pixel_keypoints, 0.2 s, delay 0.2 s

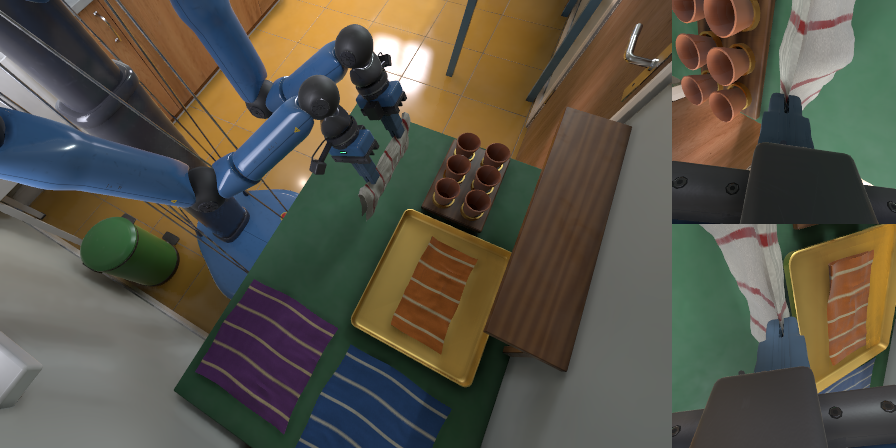R 81 -109 719, 50 53 68, 72 17 -67, 2. L 148 -225 761, 51 53 68, -72 -17 67, 2. Base. Camera 796, -8 -38 -92

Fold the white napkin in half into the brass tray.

R497411470523464469532465459 L529334471550393471559392462 B500500500
